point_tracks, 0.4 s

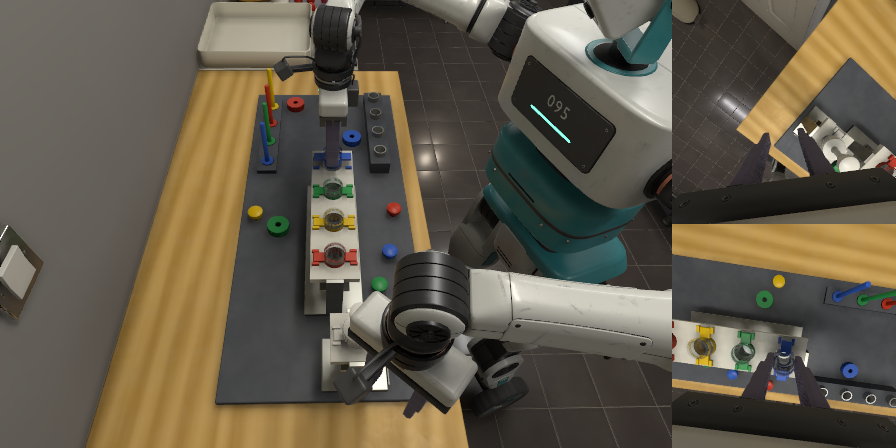R -8 -144 878, -2 61 79, -2 -79 61, 37. L 75 218 569, -2 61 79, -76 -52 39, 50. Base. Camera 777, 2 -61 -79
0: (331.7, 101.9, 0.784)
1: (331.3, 161.4, 0.861)
2: (331.0, 141.9, 0.896)
10: (405.1, 355.9, 0.474)
11: (370.9, 372.1, 0.582)
12: (414.1, 408.2, 0.555)
base: (0.000, 0.000, 0.000)

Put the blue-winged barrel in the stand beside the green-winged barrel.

0: (331.6, 109.8, 0.797)
1: (331.1, 166.8, 0.876)
2: (330.7, 149.2, 0.908)
10: (405.2, 355.8, 0.474)
11: (370.9, 372.0, 0.582)
12: (414.2, 408.2, 0.555)
